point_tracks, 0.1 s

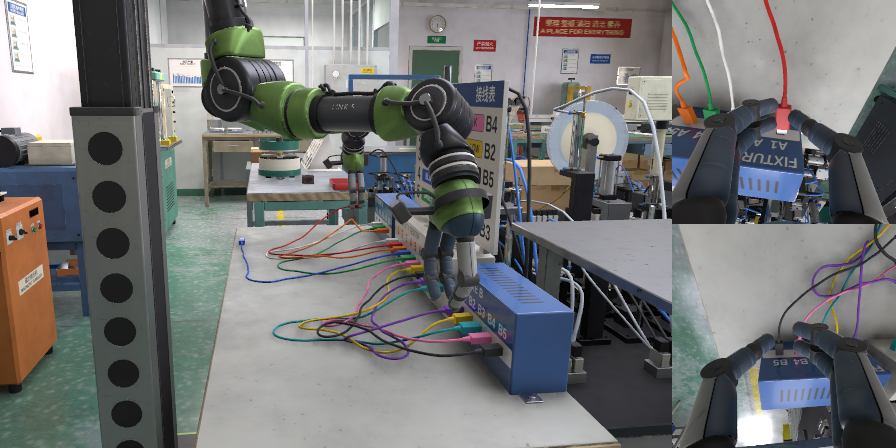R 148 91 747, -2 95 30, -24 -30 92, 19, tips 0 -19 145, 12 18 147, -12 17 147. L 54 -60 1594, 5 99 16, -14 -15 98, 10, tips 0 13 144, 12 -15 146, -12 -14 146. Base. Camera 383, 0 -98 -22
0: (455.5, 203.9, 0.711)
1: (454.5, 298.5, 0.729)
2: (441.8, 286.2, 0.765)
3: (0.000, -0.019, 0.145)
4: (0.012, 0.018, 0.147)
5: (-0.012, 0.017, 0.147)
10: (352.1, 158.4, 1.575)
11: (353.2, 200.9, 1.609)
12: (355.1, 202.1, 1.580)
13: (0.000, 0.013, 0.144)
14: (0.012, -0.015, 0.146)
15: (-0.012, -0.014, 0.146)
base: (0.000, 0.000, 0.000)

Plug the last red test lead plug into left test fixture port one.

0: (455.7, 203.8, 0.711)
1: (454.7, 298.5, 0.729)
2: (441.9, 286.2, 0.765)
3: (0.000, -0.018, 0.145)
10: (350.6, 166.2, 1.579)
11: (352.6, 208.8, 1.607)
12: (353.6, 209.6, 1.587)
13: (0.000, -0.012, 0.130)
14: (0.012, 0.008, 0.136)
15: (-0.012, 0.009, 0.136)
